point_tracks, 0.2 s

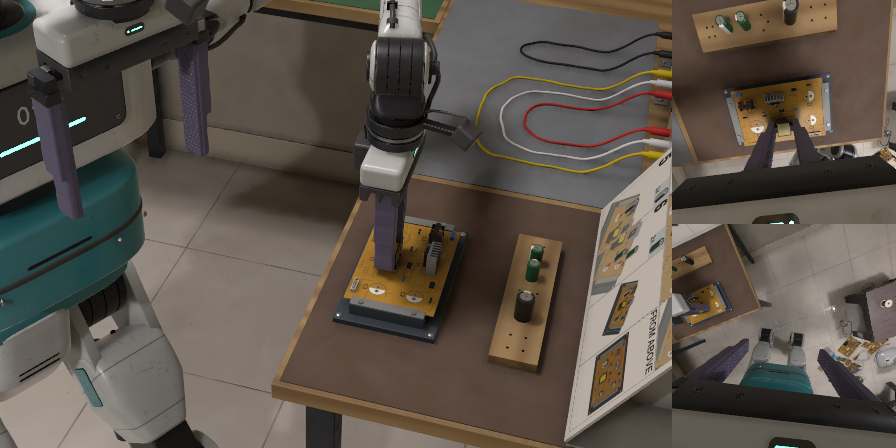R -181 -49 953, -2 78 62, -71 43 -55, 128. L 65 31 1298, -1 78 63, -29 60 -75, 31. Base. Camera 877, 2 -78 -62
0: (120.2, 51.8, 0.878)
1: (199.0, 137.6, 0.994)
2: (64.6, 203.0, 0.912)
10: (392.2, 169.4, 1.223)
11: (382.4, 261.3, 1.279)
12: (392.8, 236.0, 1.317)
base: (0.000, 0.000, 0.000)

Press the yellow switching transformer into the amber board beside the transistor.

0: (122.3, 52.6, 0.878)
1: (200.7, 138.4, 0.994)
2: (66.4, 203.6, 0.912)
10: (391.8, 180.2, 1.233)
11: (385.0, 263.1, 1.300)
12: (389.1, 253.1, 1.315)
base: (0.000, 0.000, -0.001)
